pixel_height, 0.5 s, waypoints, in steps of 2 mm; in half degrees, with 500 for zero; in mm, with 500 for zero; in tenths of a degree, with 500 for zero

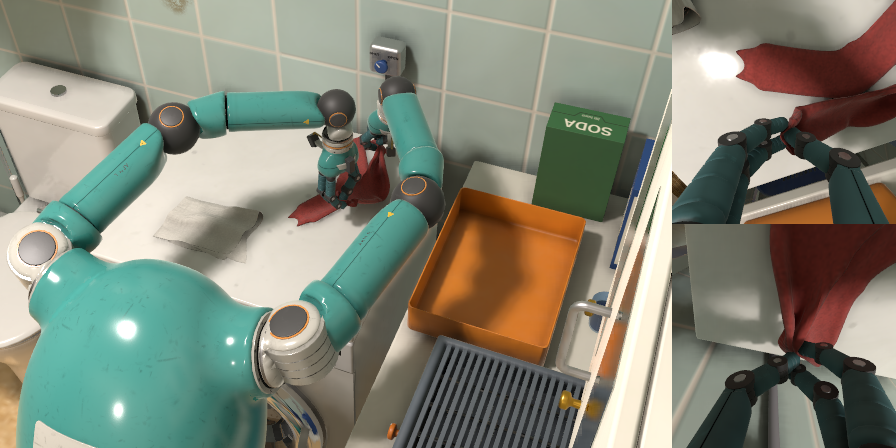R 69 1260 1444, -8 89 44, -100 -5 -8, 0, tips 0 8 141, 12 21 145, -12 -4 145. L -27 1255 1264, 0 100 0, 76 0 65, 0, tips 0 9 144, 12 -4 146, -12 -3 147. Base. Camera 2181, -2 72 69, 100 3 0

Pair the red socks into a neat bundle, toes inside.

R373134457500500500501t500504498i500498499m500494497 L326199457501500500501t500472482i500523486m500523486 B500500500
